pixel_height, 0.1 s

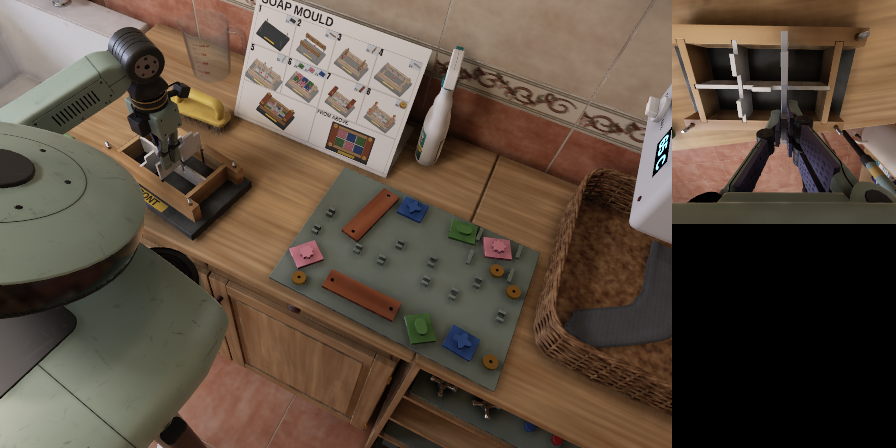R -291 791 695, 0 100 0, 82 0 -57, 5. Base. Camera 911, 6 82 57, 100 -7 0

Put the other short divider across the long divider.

R167157117500501500495 B500500500
